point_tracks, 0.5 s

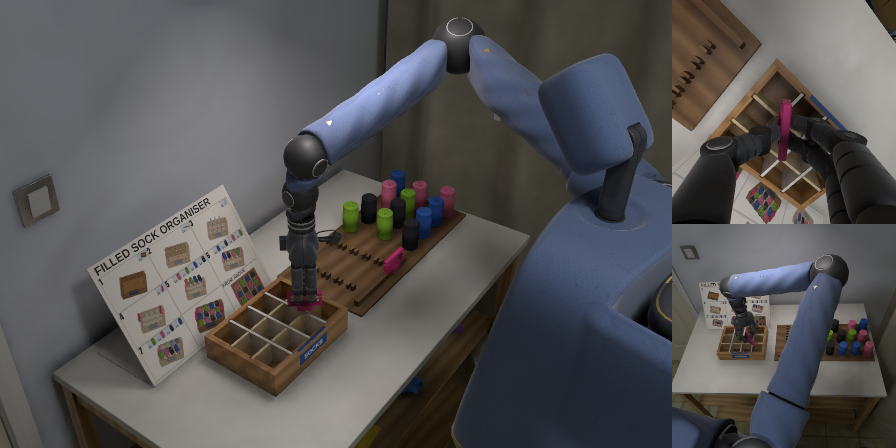R -72 154 1632, 1 83 56, 7 56 -83, 6, tips 0 -14 176, 15 15 177, -15 14 178. Base. Camera 1960, 0 -83 -56
0: (301.6, 247.7, 1.565)
1: (303.2, 286.6, 1.643)
2: (303.6, 293.8, 1.621)
3: (0.000, -0.014, 0.176)
4: (0.015, 0.015, 0.177)
5: (-0.015, 0.014, 0.178)
base: (0.000, 0.000, 0.000)

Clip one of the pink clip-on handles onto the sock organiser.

0: (270.9, 263.7, 1.516)
1: (275.4, 303.9, 1.591)
2: (272.2, 309.6, 1.575)
3: (0.000, 0.005, 0.167)
4: (0.015, 0.000, 0.172)
5: (-0.015, -0.002, 0.171)
